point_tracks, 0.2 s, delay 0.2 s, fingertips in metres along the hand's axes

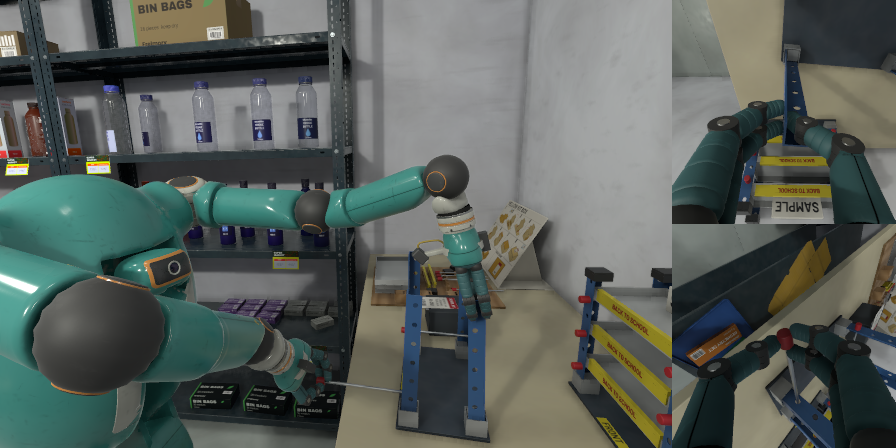R -31 317 754, 44 57 70, 26 -82 51, 5, tips 0 -11 144, 12 13 146, -12 9 146. L 242 147 637, 28 95 15, 21 -21 95, 0, tips 0 7 144, 12 -5 146, -12 -6 146. Base. Camera 539, -3 -98 -21
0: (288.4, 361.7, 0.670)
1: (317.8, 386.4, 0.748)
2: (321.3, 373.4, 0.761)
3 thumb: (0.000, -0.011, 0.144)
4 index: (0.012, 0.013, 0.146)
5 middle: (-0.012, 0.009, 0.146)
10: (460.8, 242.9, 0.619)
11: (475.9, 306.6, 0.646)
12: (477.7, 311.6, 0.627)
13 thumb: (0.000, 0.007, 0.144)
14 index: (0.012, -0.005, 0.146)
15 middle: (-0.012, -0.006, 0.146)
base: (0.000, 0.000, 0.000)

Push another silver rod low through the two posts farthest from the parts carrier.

0: (306.5, 363.8, 0.662)
1: (335.4, 387.4, 0.739)
2: (338.0, 377.0, 0.750)
3 thumb: (0.000, 0.008, 0.134)
4 index: (0.012, -0.006, 0.138)
5 middle: (-0.012, 0.000, 0.142)
10: (460.1, 247.2, 0.622)
11: (473.9, 310.6, 0.650)
12: (475.6, 315.7, 0.631)
13 thumb: (0.000, -0.015, 0.130)
14 index: (0.012, 0.014, 0.136)
15 middle: (-0.012, 0.014, 0.135)
